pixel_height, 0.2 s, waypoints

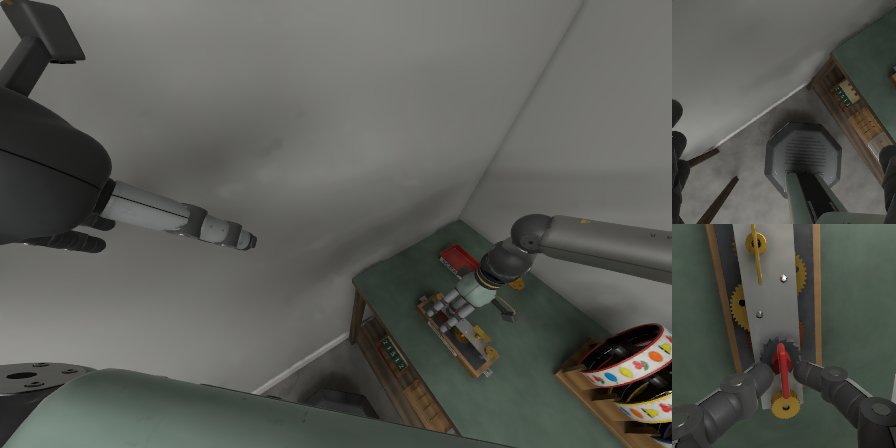R 349 636 256, -10 99 -5, -86 -11 -50, 13, tips 0 -17 145, 23 103 129, 0 14 147, -23 103 129. L -163 161 139, 6 91 42, 99 0 -15, 126, tips 0 76 145, 23 -74 147, 0 -74 147, -23 -74 147. Base. Camera 754, 0 74 67, 100 0 0

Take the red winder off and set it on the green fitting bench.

R456306117500500500492t500505500i500500501m500495500r500500500 L163228594500500500500 B500500500
